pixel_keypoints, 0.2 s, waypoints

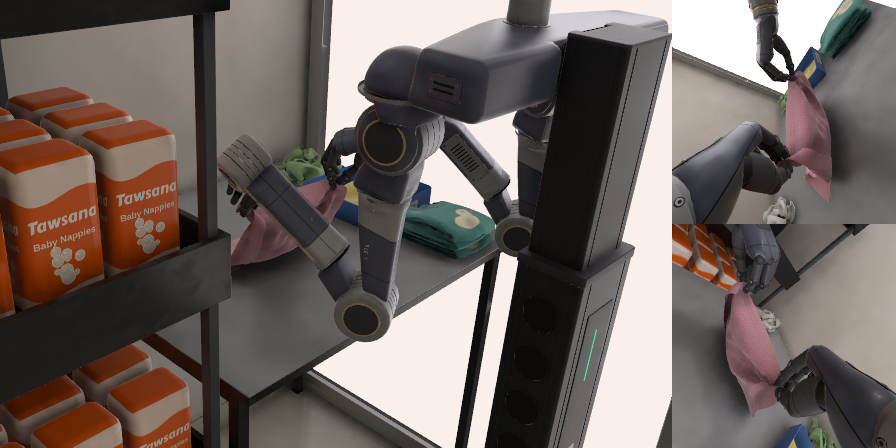R 4 -91 1539, -31 71 63, -95 -29 -14, 0, tips 16 44 122, 22 56 126, 4 54 124, -13 51 122, -28 53 109. L -164 -25 1381, -39 61 69, -39 57 -72, 0, tips 16 -44 122, 21 -57 125, 4 -58 125, -13 -53 122, -28 -55 110. Base. Camera 1560, 6 -90 -44

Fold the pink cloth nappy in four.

R511328500497401500487396500t501515493i498488495m500496498r500501500l500501500 L424379498397445500403437500t501489496i500510497m500505498r500500500l500499500 B500500500
